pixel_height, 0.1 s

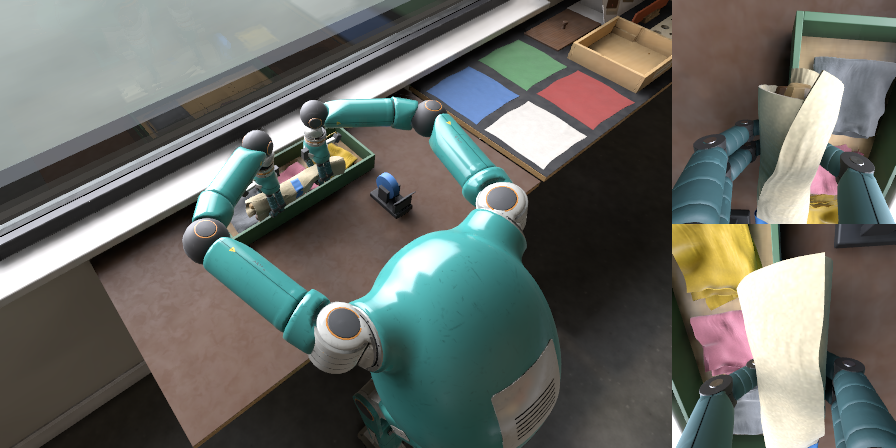R -74 1001 933, -2 100 2, 63 2 -78, 9, tips 0 -14 144, 12 12 145, -12 13 145. L -204 1000 822, 0 100 1, -63 -1 78, 22, tips 0 19 145, 12 -21 146, -12 -19 145. Base. Camera 1119, -2 80 60, 100 2 0

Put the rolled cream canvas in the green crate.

R312170118500500500491t500510495i500494498m500493498 L265199119501501500485t500488496i500510497m500508498 B500500500
